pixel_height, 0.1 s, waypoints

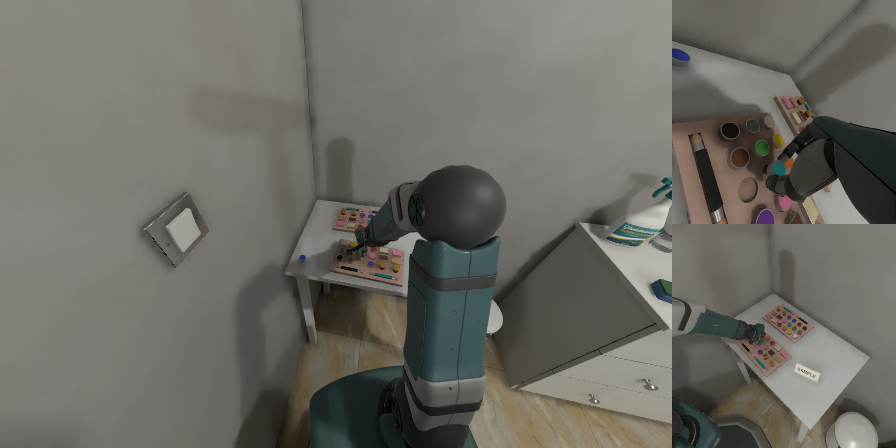R 98 646 547, 8 100 2, -20 0 98, 11, tips 15 28 124, 15 64 125, 7 45 63. Base. Camera 687, 0 68 73, 100 0 0

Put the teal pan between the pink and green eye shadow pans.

R361251031500500500489t501509498i501491498m500500501 B500500500
